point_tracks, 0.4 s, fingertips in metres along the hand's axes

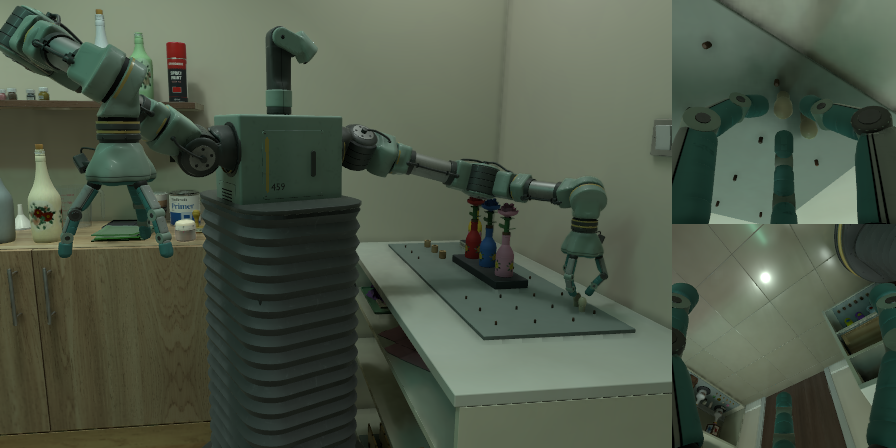R -315 27 767, -1 98 19, 85 -9 51, 142, tips 0 -82 147, 71 41 147, -71 41 147. L 610 164 1285, -1 98 18, 92 8 -37, 31, tips 0 24 147, 20 -12 147, -21 -12 147. Base. Camera 451, 1 -98 -19
0: (119.9, 161.0, 0.745)
1: (65.2, 247.5, 0.726)
2: (180.1, 235.5, 0.809)
3 thumb: (0.000, -0.082, 0.147)
4 index: (0.071, 0.041, 0.147)
5 middle: (-0.071, 0.041, 0.147)
10: (581.7, 241.5, 1.263)
11: (588.5, 289.3, 1.275)
12: (566.0, 286.8, 1.294)
13 thumb: (0.000, 0.024, 0.147)
14 index: (0.020, -0.012, 0.147)
15 middle: (-0.021, -0.012, 0.147)
base: (0.000, 0.000, 0.000)

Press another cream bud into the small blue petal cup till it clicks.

0: (120.1, 161.0, 0.745)
1: (65.3, 247.4, 0.726)
2: (180.2, 235.5, 0.809)
10: (581.5, 245.7, 1.265)
11: (588.3, 293.3, 1.277)
12: (565.9, 290.8, 1.297)
13 thumb: (0.000, 0.023, 0.146)
15 middle: (-0.020, -0.012, 0.147)
